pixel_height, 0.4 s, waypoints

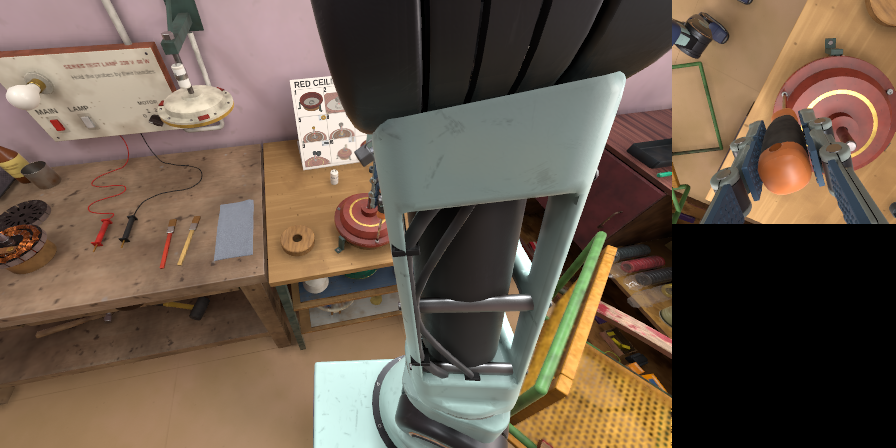R 110 447 421, 0 100 -1, -81 1 58, 31. Base. Camera 668, 0 78 62, 100 0 0

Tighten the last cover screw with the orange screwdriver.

R382201219500611499470 B500500500
